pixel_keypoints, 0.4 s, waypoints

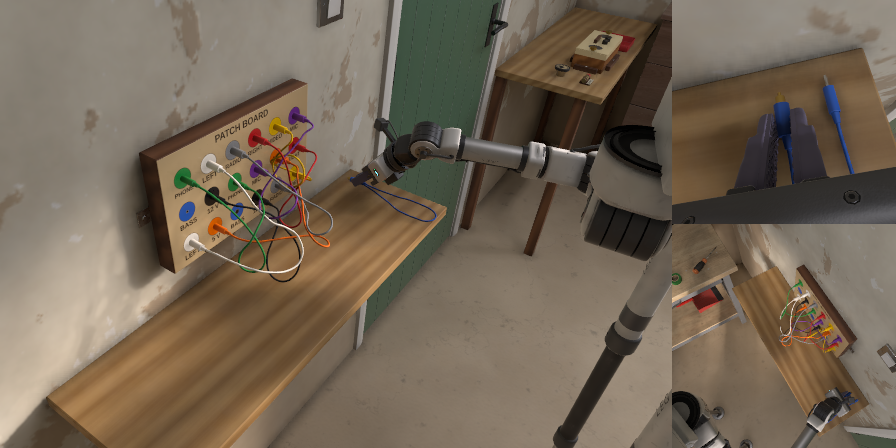R 56 -109 1343, -61 31 73, 56 -48 67, 12. Base. Camera 1608, 5 -79 -61

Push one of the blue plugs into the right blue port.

R561433389527484397532477392
